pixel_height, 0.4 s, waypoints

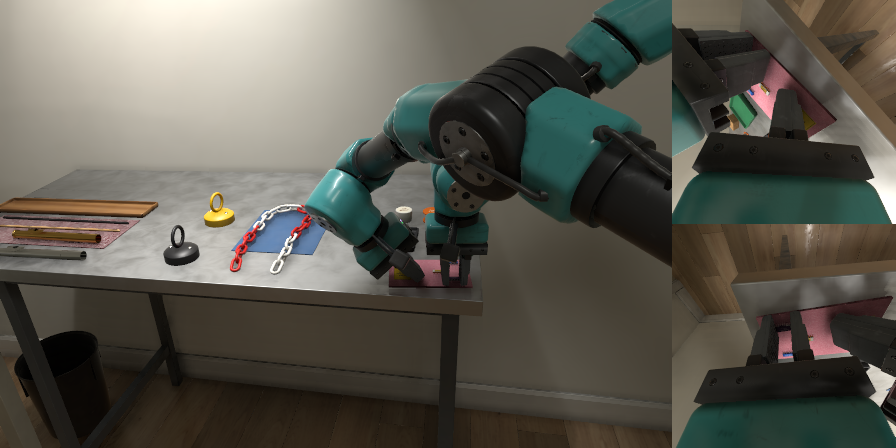R 172 456 740, 0 100 0, -99 0 11, 18. L 107 456 759, 66 74 9, -73 67 -10, 0. Camera 475, -3 43 90, 100 6 0

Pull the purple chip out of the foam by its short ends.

R454265035500500500496 L414273012500500501501
